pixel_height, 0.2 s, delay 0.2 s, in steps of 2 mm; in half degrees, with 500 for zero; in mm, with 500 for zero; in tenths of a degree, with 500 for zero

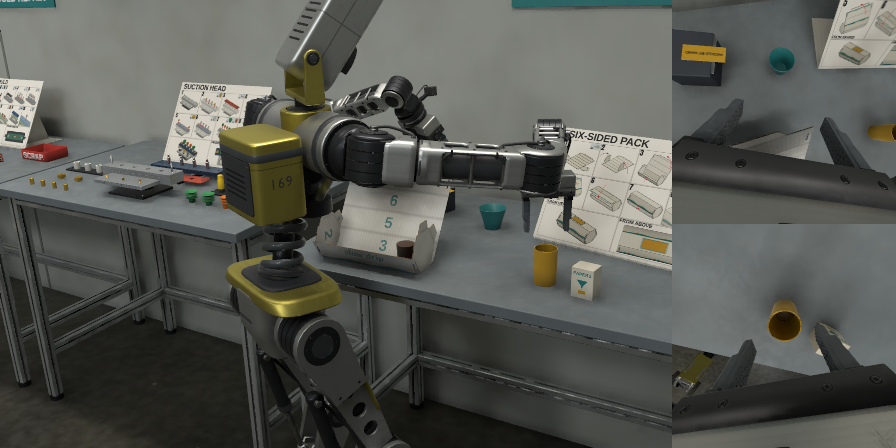R 431 606 1630, 0 100 0, 100 0 -7, 74. L 231 499 1905, 51 81 28, 49 0 -87, 97. Base. Camera 1545, -2 33 94, 100 6 0

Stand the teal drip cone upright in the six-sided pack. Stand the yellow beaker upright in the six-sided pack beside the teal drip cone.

R545225469500500500500 L464153513497504506500 B500500500
